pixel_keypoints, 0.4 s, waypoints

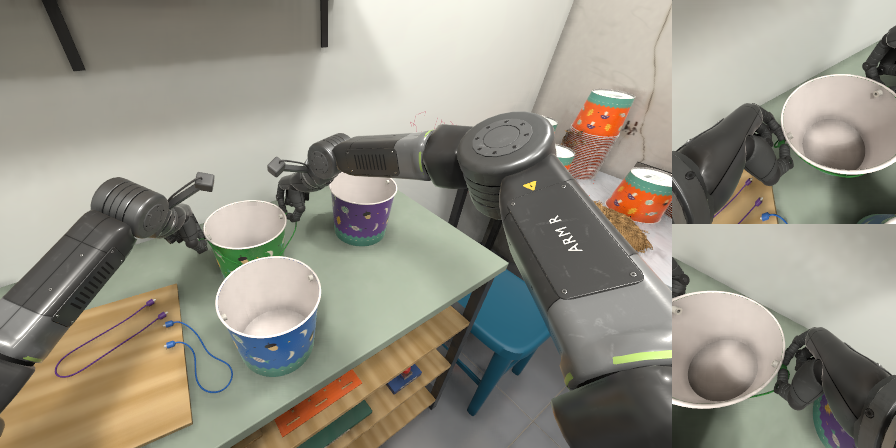R -113 -15 748, -20 84 51, -53 -53 66, 0, tips 18 35 106, 19 56 109, 7 45 62, -10 43 56, -22 42 51. L -272 43 661, 26 67 70, 46 55 -70, 0, tips 17 -36 106, 19 -56 108, 6 -45 63, -10 -43 56, -22 -42 51. Base. Camera 567, 1 -79 -61

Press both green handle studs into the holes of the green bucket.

R458419500452492503450487497t501509496i501491495m500500500r500499500l501500501 L333470507t502483491i504517489m500501500r500500500l500500500 B500500500
